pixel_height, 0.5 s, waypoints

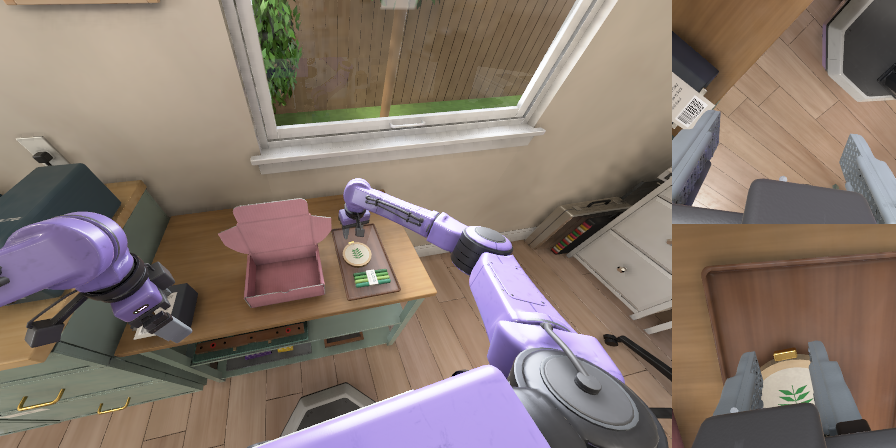R 57 636 524, -3 99 10, 95 0 30, 38. L -313 427 157, 0 100 0, 71 0 -70, 94. Base. Camera 695, 0 75 67, 100 0 0

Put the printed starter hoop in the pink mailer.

R350238022 L169312268 B500500500
